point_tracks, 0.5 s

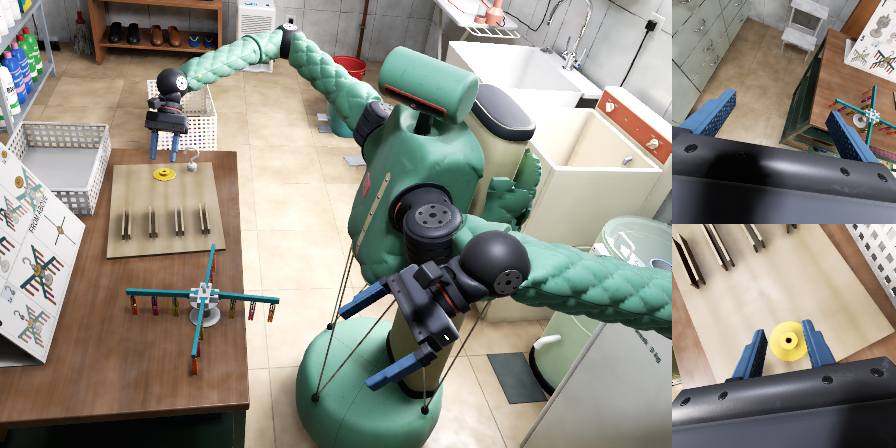R -491 -192 1521, -13 99 0, -99 -13 -4, 44. L 35 165 732, -83 54 15, -29 -64 71, 110. Base. Camera 1770, 13 -77 -62
0: (167.6, 113.7, 1.522)
1: (173.4, 157.1, 1.523)
2: (150.8, 154.1, 1.520)
10: (435.7, 297.8, 0.714)
11: (346.2, 307.6, 0.779)
12: (377.0, 383.9, 0.686)
base: (0.000, 0.000, 0.000)

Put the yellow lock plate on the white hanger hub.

0: (168.0, 119.3, 1.532)
1: (173.7, 162.4, 1.533)
2: (151.4, 159.4, 1.530)
10: (436.0, 298.1, 0.714)
11: (346.4, 307.8, 0.778)
12: (377.2, 384.3, 0.686)
